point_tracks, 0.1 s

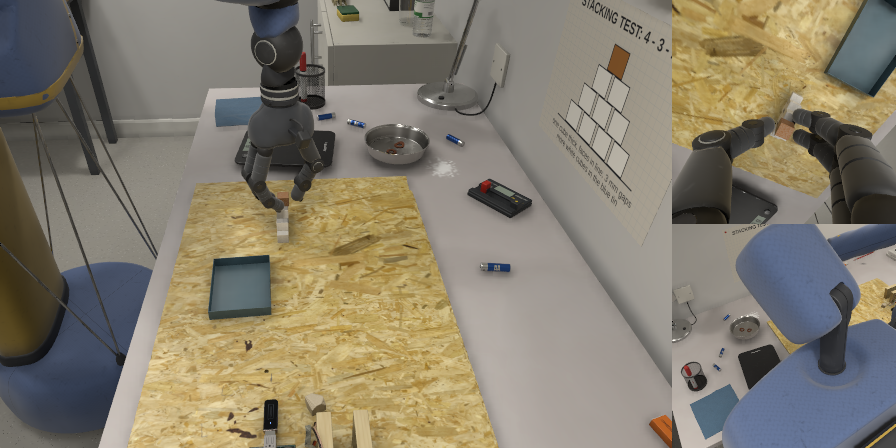R -90 -53 944, -1 80 59, -88 28 -39, 23, tips 0 -24 176, 15 20 177, -15 24 178. Base. Camera 613, 0 -80 -60
0: (280.8, 132.1, 0.872)
1: (295.1, 190.1, 0.952)
2: (273.0, 196.2, 0.935)
3: (0.000, -0.024, 0.176)
4: (0.015, 0.020, 0.177)
5: (-0.015, 0.024, 0.178)
base: (0.000, 0.000, 0.000)

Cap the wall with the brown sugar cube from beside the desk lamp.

0: (280.6, 127.7, 0.867)
1: (295.7, 186.3, 0.947)
2: (272.0, 192.8, 0.929)
3: (0.000, -0.025, 0.176)
4: (0.015, 0.023, 0.178)
